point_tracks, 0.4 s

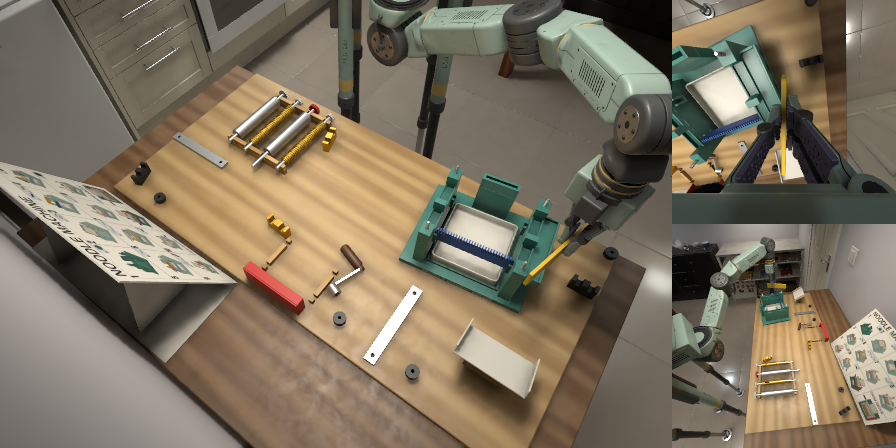R 377 24 707, 4 56 83, 62 64 -46, 5. Base. Camera 795, -3 -55 -83
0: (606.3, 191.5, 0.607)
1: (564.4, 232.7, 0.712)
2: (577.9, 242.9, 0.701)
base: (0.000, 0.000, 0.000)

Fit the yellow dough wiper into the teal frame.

0: (573.7, 151.5, 0.628)
1: (541.8, 196.9, 0.734)
2: (545.0, 206.7, 0.722)
